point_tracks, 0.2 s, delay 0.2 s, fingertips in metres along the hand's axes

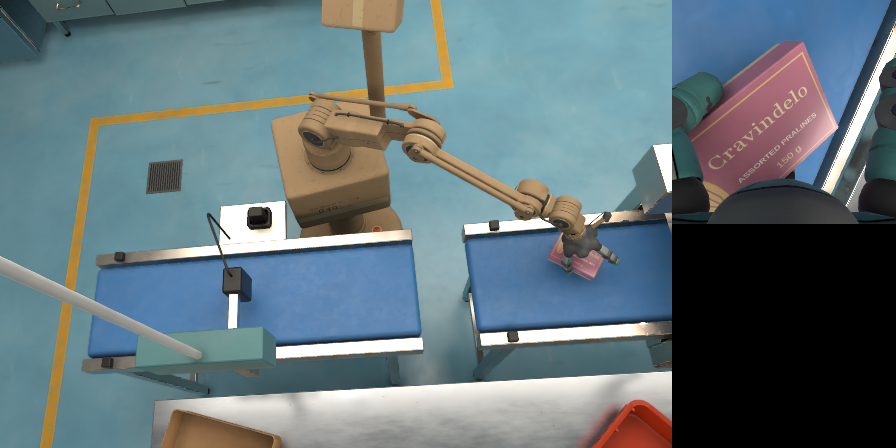R 749 92 1625, 56 56 61, -12 78 -61, 118, tips 0 -57 120, 70 40 120, -61 35 122. Camera 1707, -12 -38 -92
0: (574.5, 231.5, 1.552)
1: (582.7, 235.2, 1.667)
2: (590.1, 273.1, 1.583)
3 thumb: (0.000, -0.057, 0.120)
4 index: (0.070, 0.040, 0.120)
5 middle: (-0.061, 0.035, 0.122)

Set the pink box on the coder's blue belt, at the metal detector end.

0: (552.8, 233.0, 1.547)
1: (563.5, 239.5, 1.656)
2: (567.1, 273.4, 1.582)
3 thumb: (0.000, -0.037, 0.117)
5 middle: (-0.043, 0.025, 0.126)
